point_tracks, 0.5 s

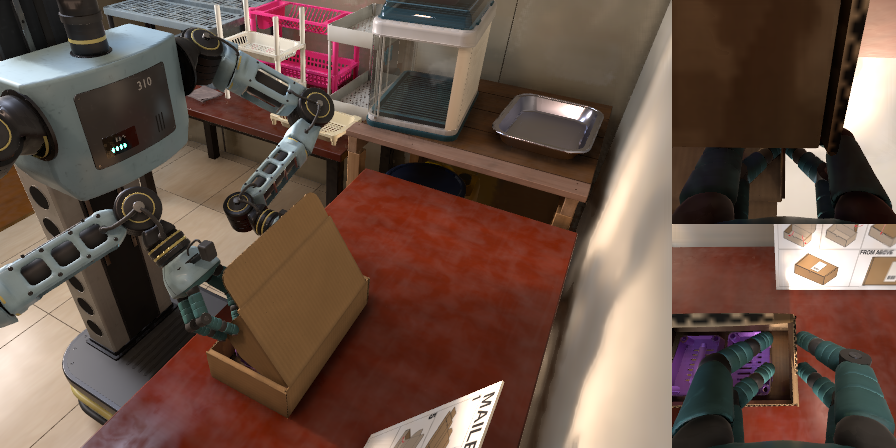R -160 152 754, 62 77 14, -49 52 -70, 21, tips 19 -18 131, 19 19 131, -19 21 131, -19 -18 131. L -8 55 957, 87 36 -33, 48 -52 71, 0, tips 19 6 130, 19 -6 130, -19 -7 131, -19 5 131. Base. Camera 1352, 2 -79 -61
0: (181.6, 262.0, 0.737)
1: (240.8, 312.1, 0.768)
2: (224.1, 329.4, 0.740)
3: (0.019, -0.018, 0.131)
4: (0.019, 0.019, 0.131)
5: (-0.019, 0.021, 0.131)
6: (-0.019, -0.018, 0.131)
10: (280.3, 228.5, 0.996)
11: (333.5, 247.9, 0.965)
12: (328.6, 253.5, 0.950)
13: (0.019, 0.006, 0.130)
14: (0.019, -0.006, 0.130)
15: (-0.019, -0.007, 0.131)
16: (-0.019, 0.005, 0.131)
base: (0.000, 0.000, 0.000)

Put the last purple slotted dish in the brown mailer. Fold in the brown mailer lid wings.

0: (147.4, 238.7, 0.656)
1: (199.7, 295.8, 0.722)
2: (185.7, 314.1, 0.691)
4: (0.019, 0.018, 0.131)
5: (-0.019, 0.017, 0.131)
10: (280.5, 228.9, 0.997)
11: (333.6, 248.2, 0.965)
12: (328.7, 253.8, 0.951)
13: (0.019, -0.014, 0.118)
14: (0.019, 0.026, 0.107)
15: (-0.019, 0.026, 0.105)
16: (-0.019, -0.029, 0.105)
